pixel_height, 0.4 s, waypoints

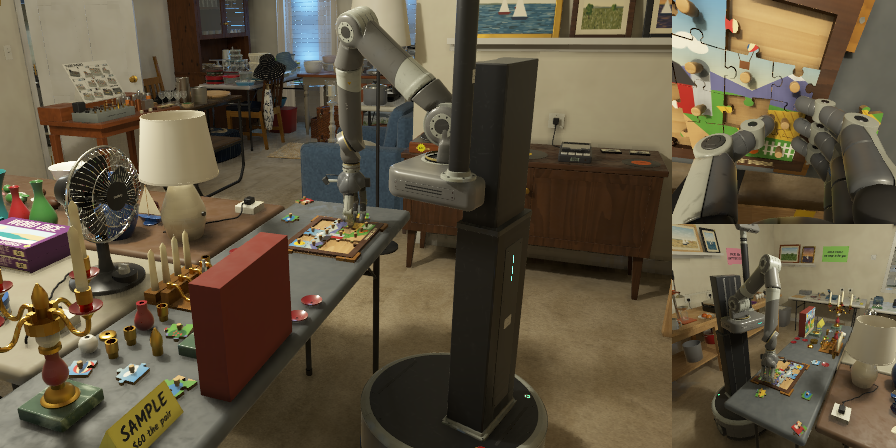R 45 684 1950, 1 100 2, 24 -2 97, 24, tips 0 -24 176, 30 22 178, 0 23 178, -30 22 178. Base. Camera 722, -1 34 94, 100 2 0

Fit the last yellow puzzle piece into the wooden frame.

R351215048500500500501t500499500i500500500m500500500r500500500
